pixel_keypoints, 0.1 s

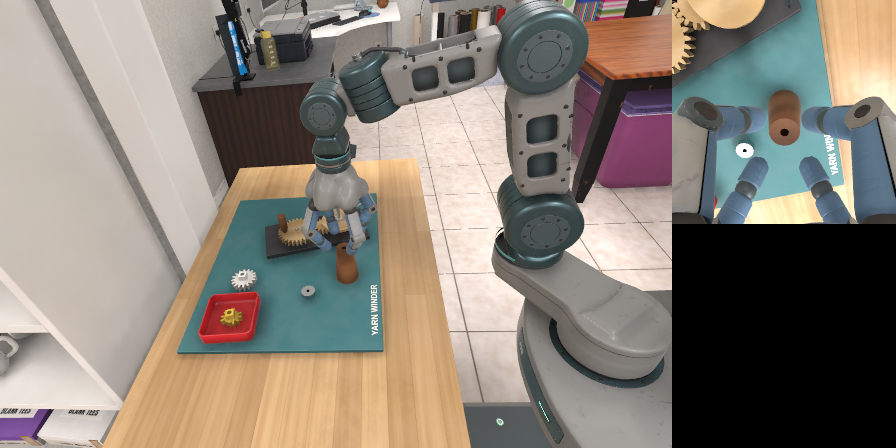R 12 25 752, 10 78 62, 46 52 -72, 50, tips 0 -35 157, 34 0 157, 0 35 157, -35 0 157. Base. Camera 607, -10 -78 -62

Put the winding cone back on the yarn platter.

R500456520498514520516547516t500500500i501500500m500501500r499500500 B500500500
